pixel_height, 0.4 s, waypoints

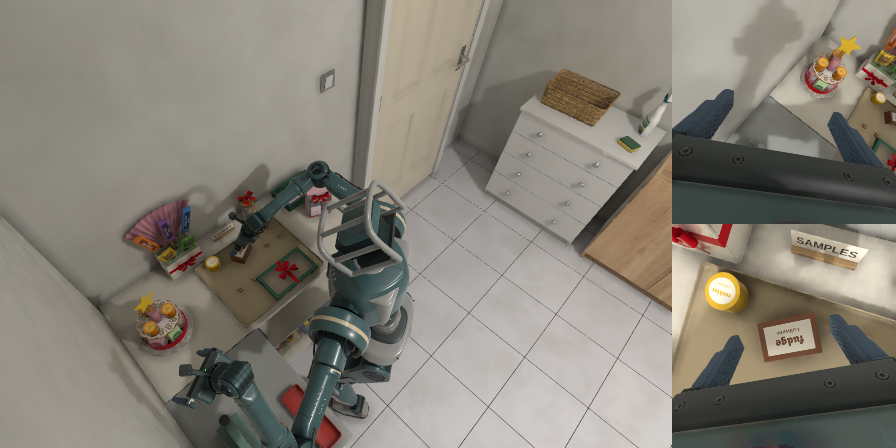R -375 1400 951, -49 86 12, 25 1 97, 100. L -346 1059 311, -71 67 22, 30 0 96, 110. Base. Camera 1494, 2 80 60, 100 -2 0

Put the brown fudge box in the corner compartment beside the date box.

R239247051500501500500 L189375435 B500500500
